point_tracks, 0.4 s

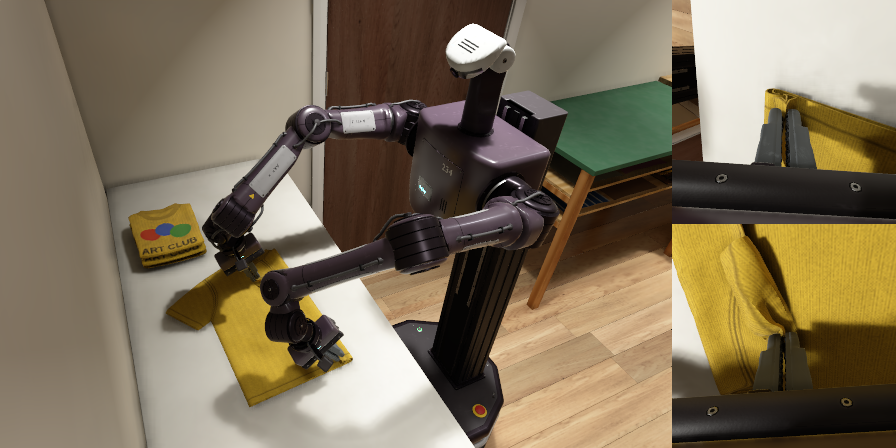R -219 137 1303, 26 64 72, -83 53 -17, 3. L 2 297 1115, 48 47 74, -73 68 4, 3. Base. Camera 1753, 3 -78 -62
0: (234.6, 247.3, 1.216)
1: (256.5, 272.1, 1.305)
2: (249.3, 276.7, 1.301)
10: (308.4, 337.4, 1.027)
11: (332.2, 356.4, 1.116)
12: (339.7, 349.5, 1.115)
base: (0.000, 0.000, 0.000)

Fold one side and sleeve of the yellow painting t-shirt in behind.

0: (235.5, 246.1, 1.215)
1: (260.3, 269.1, 1.306)
2: (247.9, 277.1, 1.299)
10: (308.9, 336.2, 1.024)
11: (330.5, 357.2, 1.114)
12: (342.8, 345.9, 1.112)
